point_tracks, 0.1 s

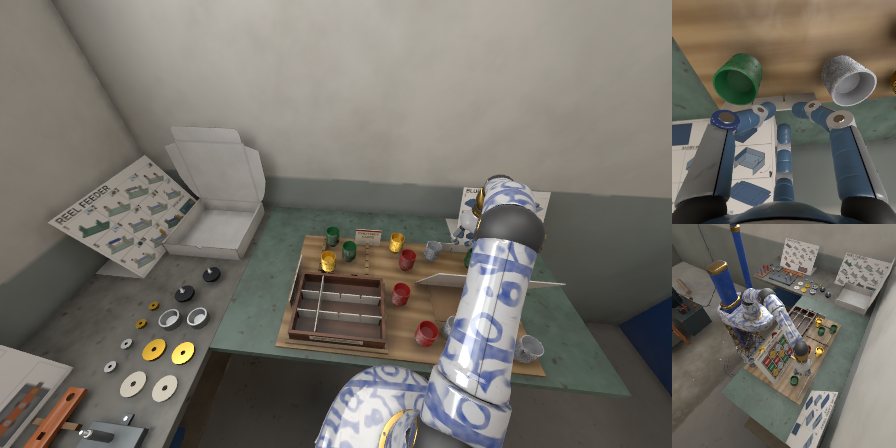R 448 56 857, 1 61 79, -75 -52 42, 22, tips 0 -19 147, 16 10 147, -16 9 146. Base. Camera 1566, 0 -73 -68
0: (476.2, 217.5, 0.762)
1: (466.8, 242.0, 0.848)
2: (455.4, 235.5, 0.866)
3: (0.000, -0.019, 0.147)
4: (0.016, 0.010, 0.147)
5: (-0.016, 0.009, 0.146)
base: (0.000, 0.000, 0.000)

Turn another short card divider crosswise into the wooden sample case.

0: (484.8, 214.6, 0.773)
1: (474.7, 238.5, 0.861)
2: (462.9, 232.9, 0.876)
5: (-0.016, 0.009, 0.147)
